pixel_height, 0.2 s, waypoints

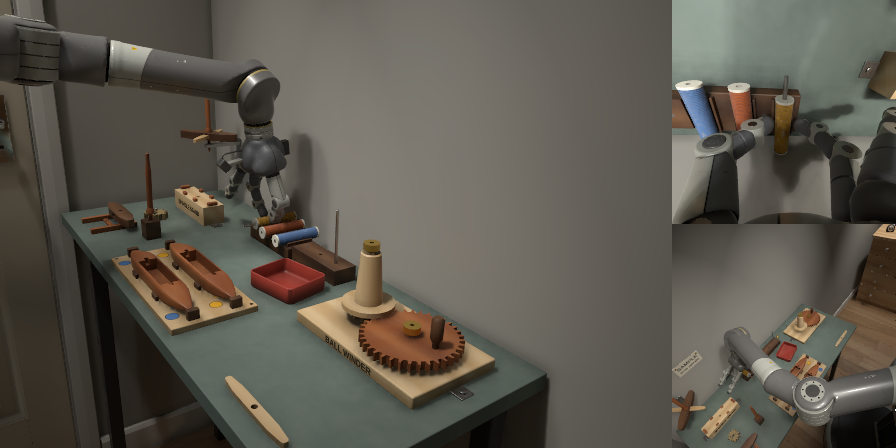R -135 396 1175, 8 99 14, -60 -6 80, 27, tips 0 -26 175, 30 125 157, 0 24 178, -30 125 157. Camera 454, 1 34 94, 100 -3 0

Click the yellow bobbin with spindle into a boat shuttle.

R271211057501500500501t500500500i500500500m500500500r500499501
